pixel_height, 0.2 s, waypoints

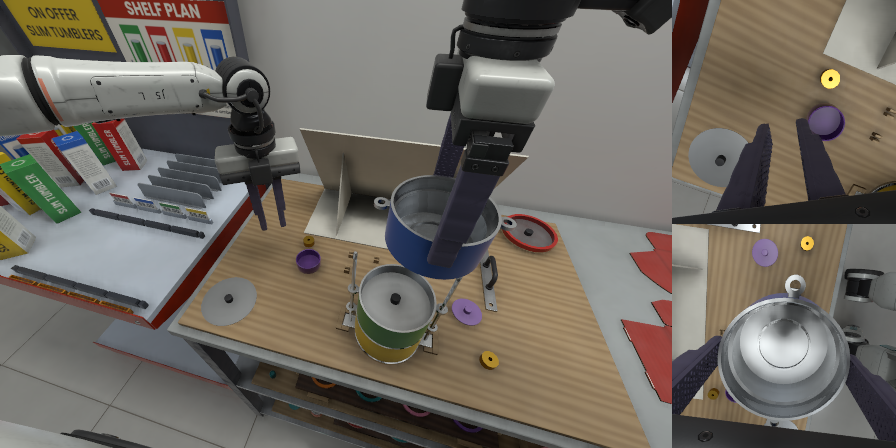R 125 219 239, 1 100 0, -26 0 -97, 122. L -129 391 400, 0 100 0, 96 0 27, 26. Base. Head 13 45. Camera 530, 0 71 71, 100 0 0

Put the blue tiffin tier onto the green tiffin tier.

R416235279500500500488 L271220139500500500500 B500500500
